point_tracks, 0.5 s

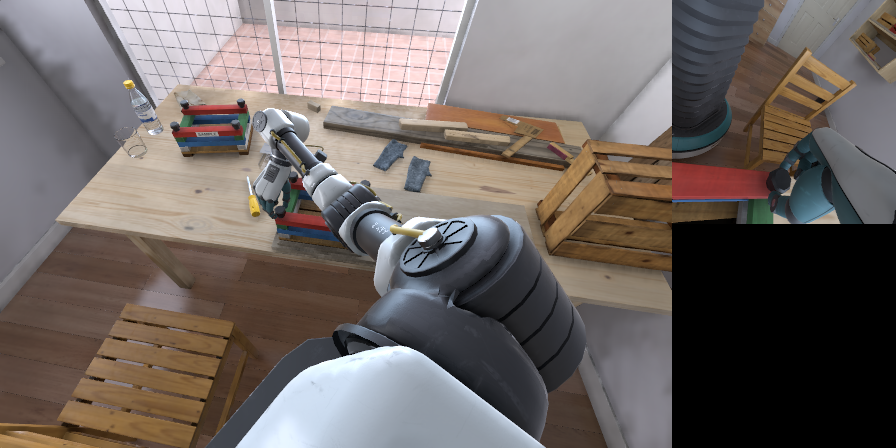R -154 -39 809, 1 58 81, -57 67 -48, 15, tips 15 26 124, 15 69 126, 7 43 74, -10 40 66, -22 39 60. Base. Head -51 54. Camera 793, 0 -59 -81
0: (270.9, 177.8, 0.712)
1: (283.1, 204.7, 0.817)
2: (274.6, 213.0, 0.801)
3: (0.015, 0.026, 0.124)
4: (0.015, 0.069, 0.126)
5: (0.007, 0.043, 0.074)
6: (-0.010, 0.040, 0.066)
7: (-0.022, 0.039, 0.060)
base: (0.000, 0.000, 0.000)
head: (-0.882, 0.939)

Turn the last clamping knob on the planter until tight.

0: (271.6, 177.9, 0.712)
1: (283.0, 209.2, 0.809)
2: (275.8, 209.0, 0.809)
3: (0.018, 0.054, 0.115)
4: (0.020, 0.040, 0.115)
5: (0.007, 0.043, 0.069)
6: (-0.010, 0.040, 0.061)
7: (-0.020, 0.039, 0.055)
